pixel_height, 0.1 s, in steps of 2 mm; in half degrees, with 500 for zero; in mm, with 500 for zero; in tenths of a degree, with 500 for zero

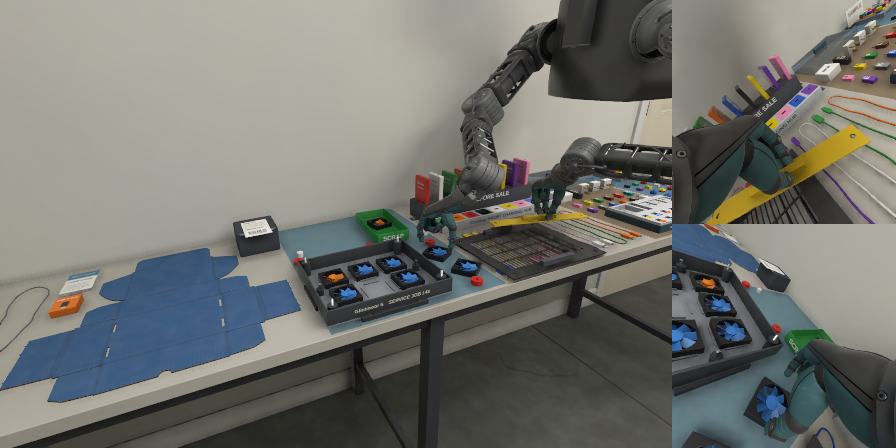R 244 449 916, 0 100 0, -79 0 61, 47, tips 14 5 124, 15 89 125, 6 44 74, -10 41 66. L 587 427 1013, 0 100 3, 12 3 -99, 7, tips 14 -35 124, 23 -57 125, 6 -58 125, -10 -43 56. Base. Camera 1292, -2 38 92, 100 6 0

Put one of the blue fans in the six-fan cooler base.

R435246413500500500501t500499500i500501500m500500500r500500500 L545212432500500500493t502486496i499509497m500506497r500500500 B500500500
